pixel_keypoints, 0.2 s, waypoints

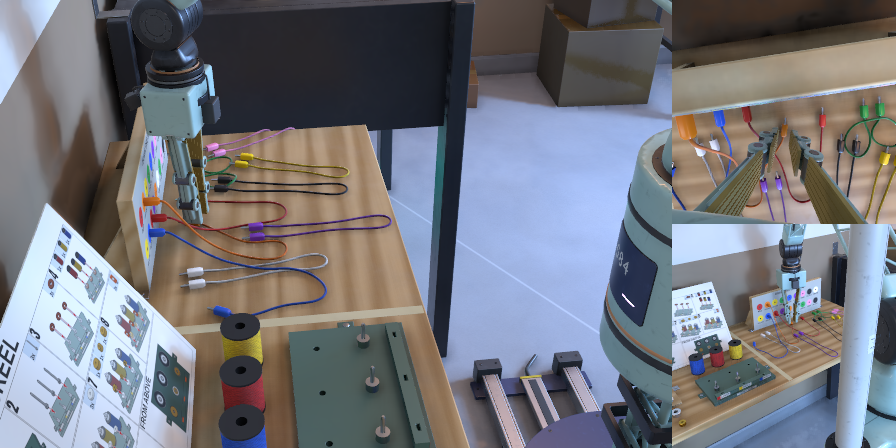R -245 -31 1359, 2 83 56, 17 -55 82, 22. Base. Camera 766, -2 -83 -56

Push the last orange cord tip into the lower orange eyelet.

R351391506356490505364471505 B500500500
